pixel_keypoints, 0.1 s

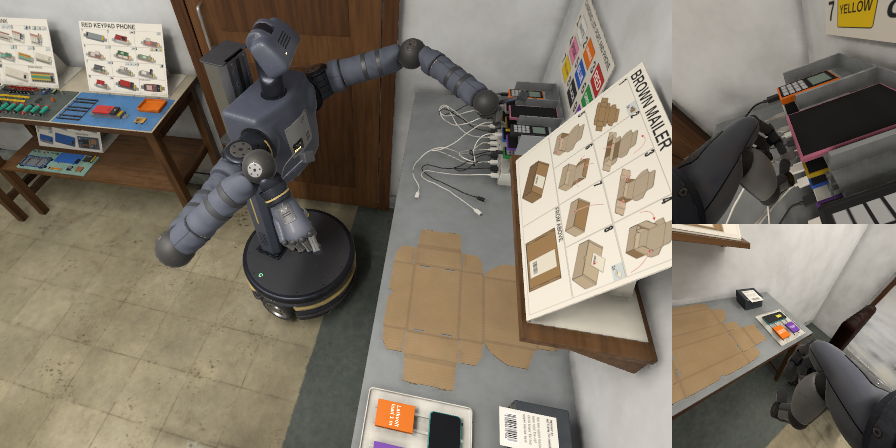R -45 43 958, 38 50 78, 30 73 -62, 13, tips 17 28 106, 17 67 108, 6 43 74, -10 40 66, -22 39 60. L 555 -342 1392, 43 54 72, -14 83 -54, 2, tips 17 -34 106, 19 -57 109, 6 -45 63, -10 -43 55, -22 -42 50. Base. Camera 1804, -6 -63 -77

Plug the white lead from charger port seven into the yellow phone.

R457487500478517502483536498t500499500i500501499m500500500r500500500l500500500 L656311500661353502661349498t504477485i505523482m500500500r500500500l500500500 B500500500
